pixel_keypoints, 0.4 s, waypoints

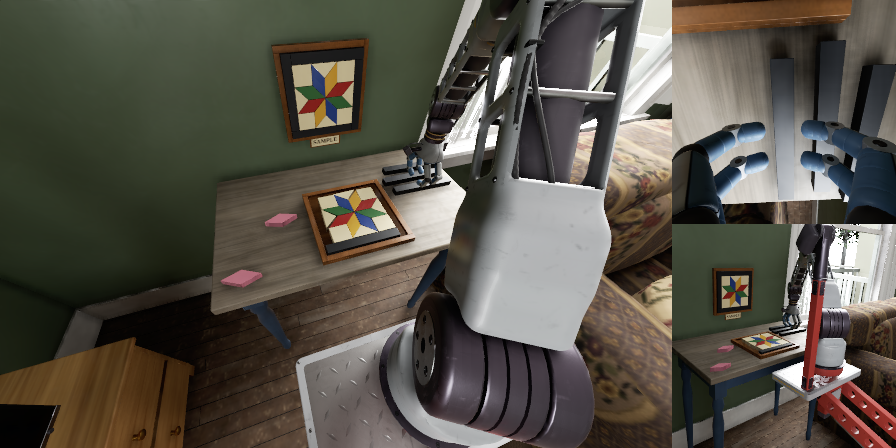R 290 -157 780, 0 64 77, -26 -74 62, 34, tips 18 -25 130, 18 25 131, -18 25 131, -18 -25 130. Camera 541, 0 -64 -76

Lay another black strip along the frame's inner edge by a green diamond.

R597392528591445521581429528t500500500i500500500m500500500r500500500
